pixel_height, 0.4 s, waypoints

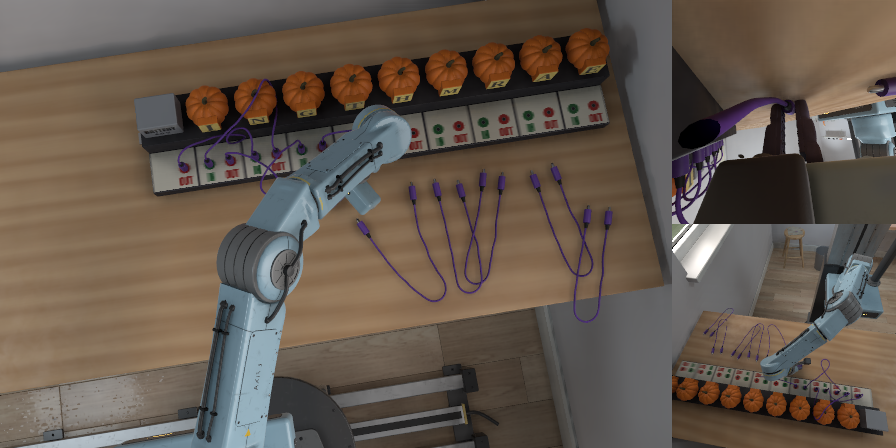R -16 1185 237, -49 77 -41, 64 0 -77, 12. Base. Camera 1200, 0 99 15, 100 0 0

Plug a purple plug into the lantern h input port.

R325196019500500500488 B500500500
